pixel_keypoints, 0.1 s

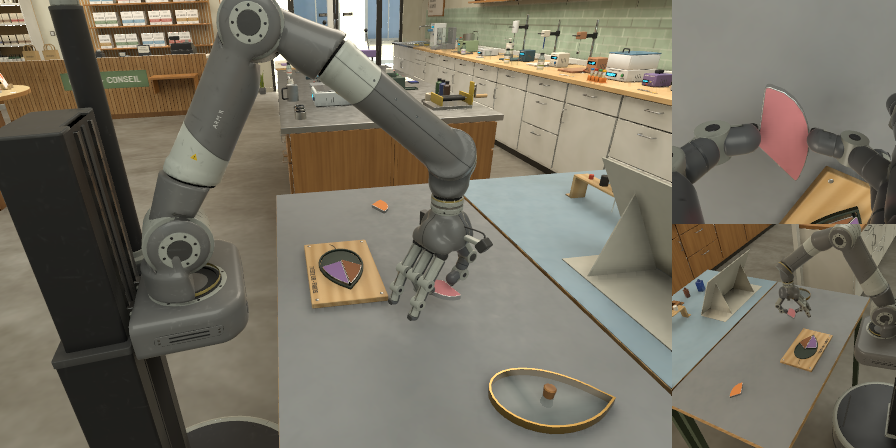R 215 130 877, 4 90 44, -85 26 -46, 38, tips 0 -32 158, 30 98 175, 0 30 160, -30 97 175. Base. Camera 570, -3 -90 -44

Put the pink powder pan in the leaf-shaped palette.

R595504522596573522585586519t500507497i500499500m500490497r500498501
